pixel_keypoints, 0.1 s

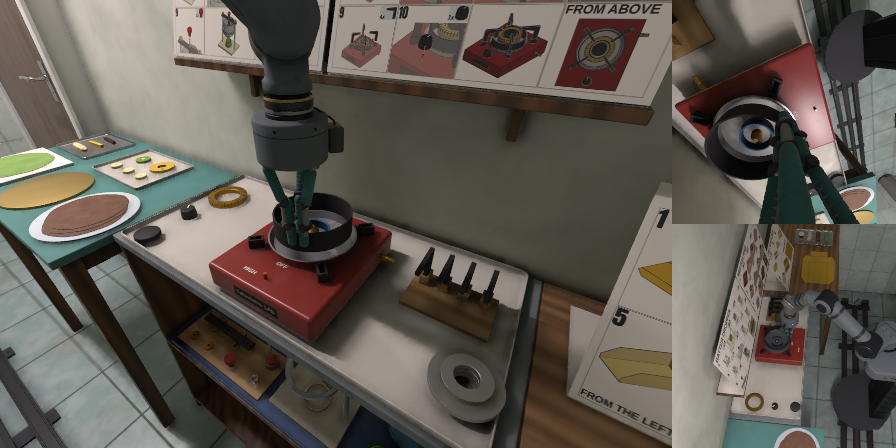R -61 21 518, 0 83 55, -24 54 -81, 7. Base. Camera 434, 0 -83 -56

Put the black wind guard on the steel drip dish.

R456421504464514499460524510 B500500500
